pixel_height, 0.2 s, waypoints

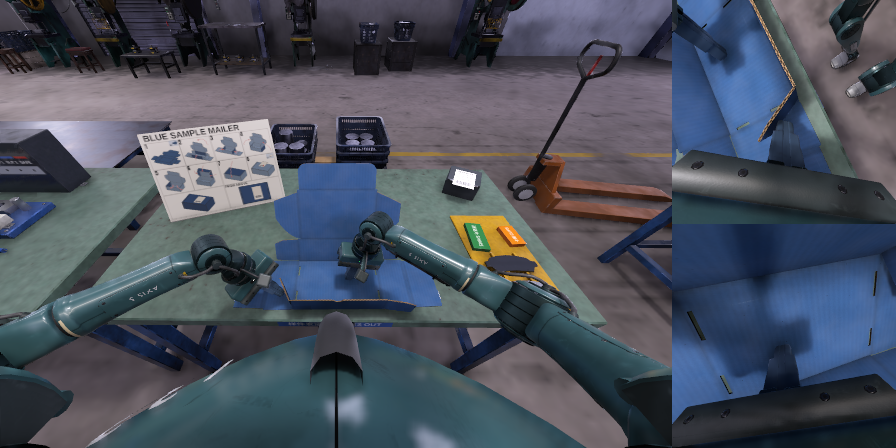R 38 570 348, -25 97 0, -97 -25 -4, 0. L -149 534 279, 43 90 10, -59 36 -72, 0. Base. Head 0 46. Camera 585, 0 72 70, 100 0 0

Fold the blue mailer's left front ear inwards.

R348277001499501500500 L301288041496489502500 B500500500
